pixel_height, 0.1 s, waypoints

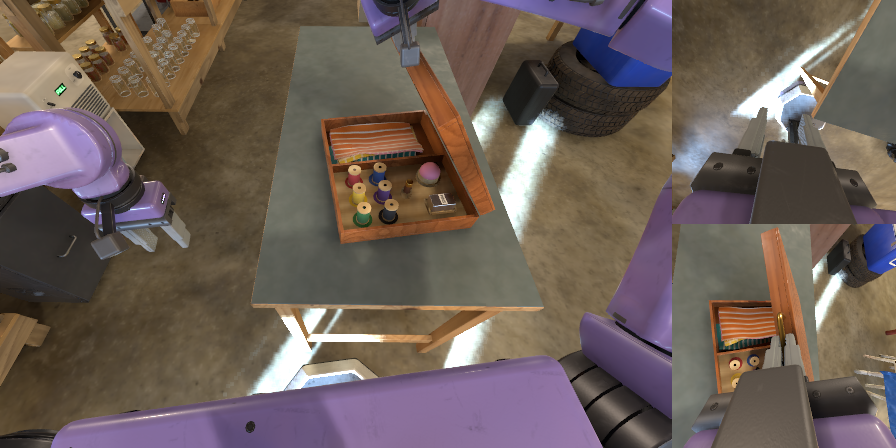R 118 233 532, 29 73 61, 88 -45 12, 8. L -294 421 237, 0 100 0, 99 0 14, 46. Base. Camera 583, 0 84 54, 100 0 0

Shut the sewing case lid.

R372064310502501493497 L166239162500501500500 B500500500
